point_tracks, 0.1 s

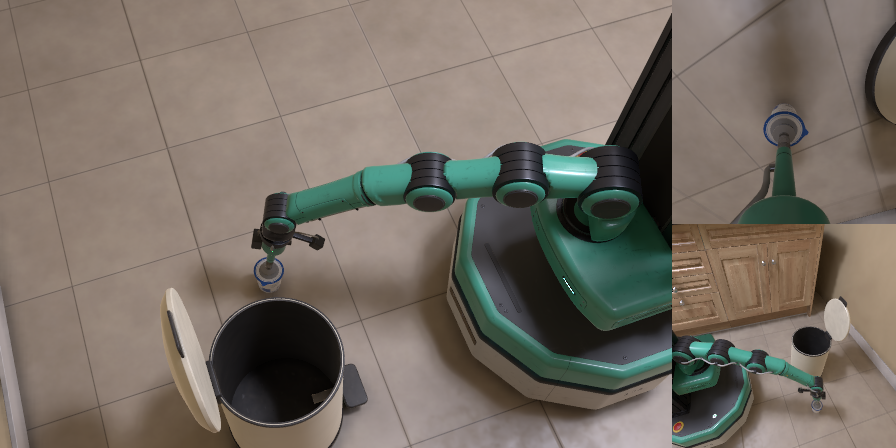R -154 106 1925, -16 47 87, -8 87 -48, 0. Camera 1823, 0 -48 -88
0: (272.2, 246.2, 1.821)
1: (267.4, 265.8, 1.930)
2: (266.4, 273.7, 1.920)

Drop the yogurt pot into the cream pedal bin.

0: (270.7, 237.3, 1.783)
1: (266.3, 257.8, 1.892)
2: (265.4, 265.9, 1.882)
